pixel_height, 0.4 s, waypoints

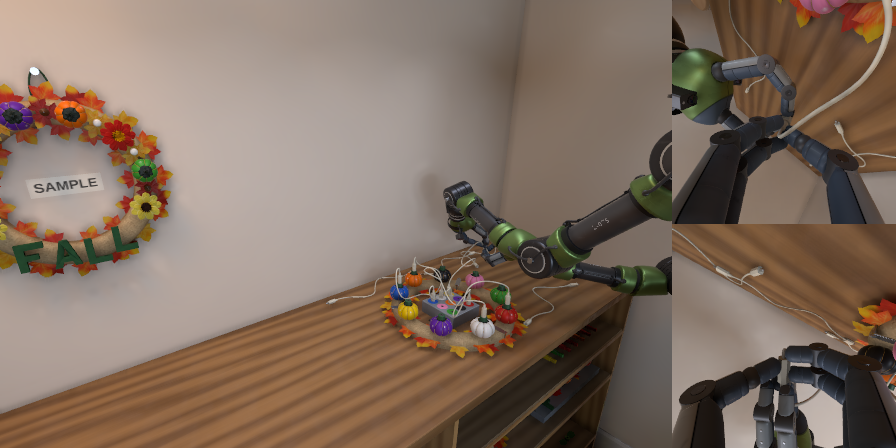R 530 511 1182, -52 40 75, -56 50 -65, 4, tips 0 -11 129, 12 10 130, -12 10 130. L 515 478 1183, 71 70 3, -57 55 61, 0, tips 0 6 144, 12 -9 146, -12 -2 145. Base. Camera 630, -1 31 95, 100 3 0

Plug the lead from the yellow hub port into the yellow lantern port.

R484251119500500500502t500498500i500502500m500501500 L481242152t500490495i500511496m500506497 B500500500
